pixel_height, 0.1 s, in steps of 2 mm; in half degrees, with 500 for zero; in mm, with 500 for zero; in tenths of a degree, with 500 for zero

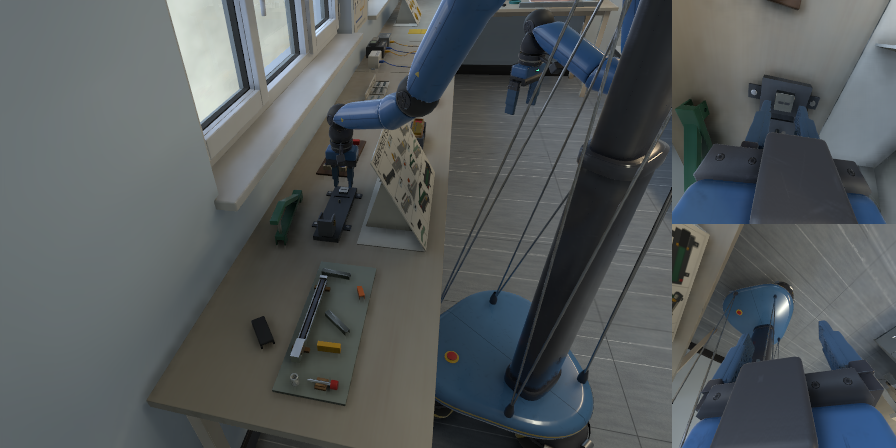R 527 505 1199, 0 100 0, 81 0 59, 94. L -17 707 1136, 0 100 0, 98 0 -22, 36. Base. Camera 1501, -4 61 79, 100 6 0

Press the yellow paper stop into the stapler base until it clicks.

R520104498 L342181409500488500500 B500500500
